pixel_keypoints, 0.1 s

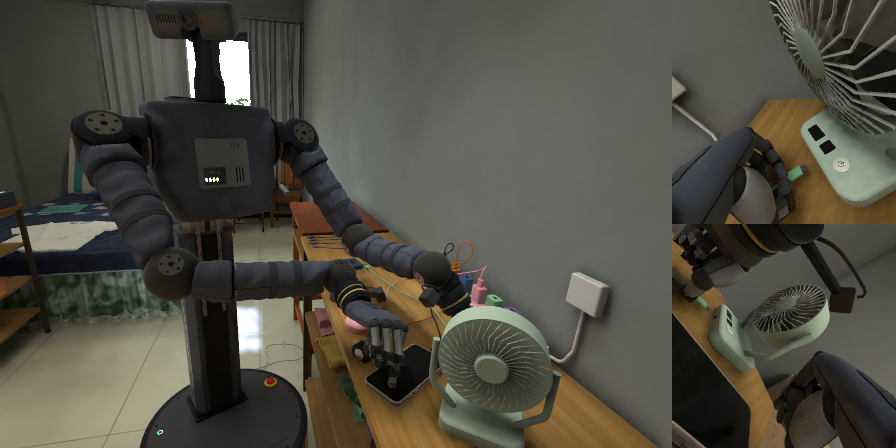R 88 252 541, 2 90 -44, 65 -35 -68, 0, tips 21 44 80, 17 48 124, 7 44 74, -10 40 66, -23 39 60. L 274 289 612, 1 100 9, -88 -4 48, 0, tips 18 -38 106, 19 -52 108, 7 -45 63, -10 -43 56, -22 -42 51. Base. Camera 442, 3 -96 -28

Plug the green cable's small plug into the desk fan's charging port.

R547619500t500500500i500501500m500500500r500500500l500500500 L648638498643731498654735498t502486492i503513491m500500500r500500500l500500500 B500500500
